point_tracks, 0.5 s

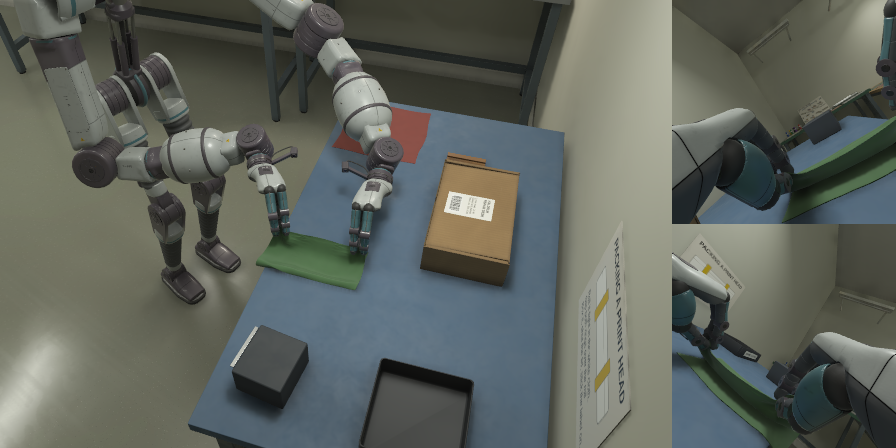R -136 8 1412, 18 98 7, 16 4 -99, 0, tips 23 58 149, 30 75 156, 5 70 155. L 55 52 1377, -14 99 9, 15 -6 99, 0, tips 23 -59 149, 30 -74 156, 6 -69 155. Base. Camera 1939, 0 -68 -74
0: (271.3, 178.5, 1.403)
1: (279.9, 226.1, 1.422)
2: (280.4, 226.5, 1.402)
3: (0.023, 0.058, 0.149)
4: (0.030, 0.075, 0.156)
5: (0.005, 0.070, 0.155)
10: (365.1, 195.3, 1.367)
11: (358.2, 244.0, 1.387)
12: (357.3, 244.8, 1.367)
13: (0.023, -0.059, 0.149)
14: (0.030, -0.074, 0.156)
15: (0.006, -0.069, 0.155)
base: (0.000, 0.000, 0.000)

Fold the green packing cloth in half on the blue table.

0: (272.7, 180.0, 1.412)
1: (281.1, 227.2, 1.433)
2: (281.6, 227.7, 1.413)
3: (0.025, 0.066, 0.146)
4: (0.030, 0.068, 0.155)
5: (0.005, 0.069, 0.154)
10: (365.4, 197.1, 1.375)
11: (358.5, 245.3, 1.398)
12: (357.6, 246.4, 1.378)
13: (0.025, -0.066, 0.146)
14: (0.030, -0.068, 0.154)
15: (0.006, -0.068, 0.155)
